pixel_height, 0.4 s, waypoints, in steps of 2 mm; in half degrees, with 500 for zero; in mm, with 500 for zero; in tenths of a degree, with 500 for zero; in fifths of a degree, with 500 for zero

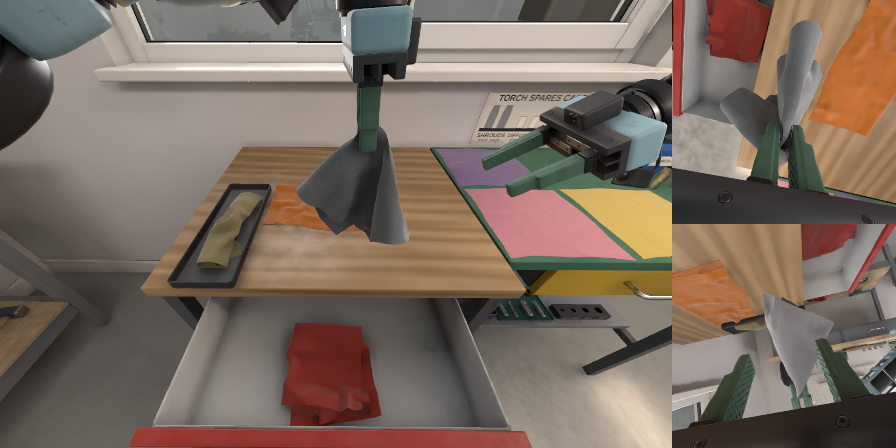R 233 162 286, -84 55 1, -1 0 -100, 60. L 39 116 292, 6 100 0, -6 0 100, 9. Base. Head 0 42. Camera 1147, 0 67 74, 100 0 0

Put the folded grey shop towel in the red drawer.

R499175491500500504500 L366138515498473501496 B500500500
